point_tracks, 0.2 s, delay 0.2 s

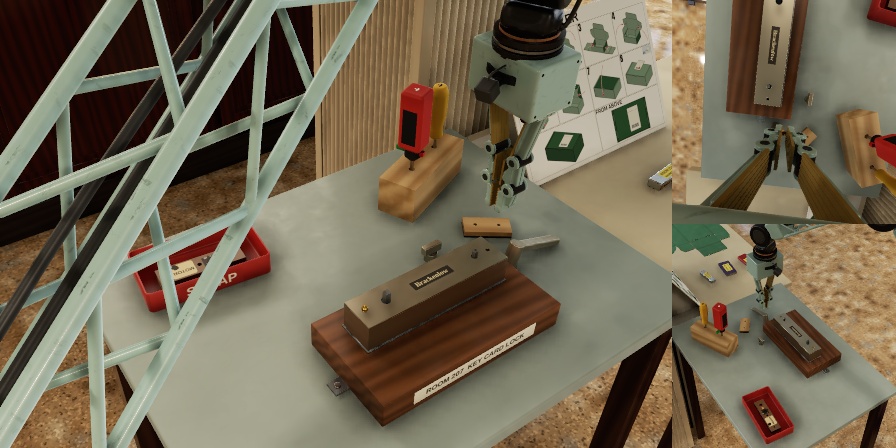R 247 -47 1065, 1 76 65, -56 -53 64, 7. Base. Camera 778, 0 -78 -63
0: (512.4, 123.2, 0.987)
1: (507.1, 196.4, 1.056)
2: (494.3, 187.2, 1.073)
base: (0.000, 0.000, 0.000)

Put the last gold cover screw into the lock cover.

0: (505.4, 152.7, 0.947)
1: (498.0, 226.6, 1.016)
2: (488.2, 219.3, 1.029)
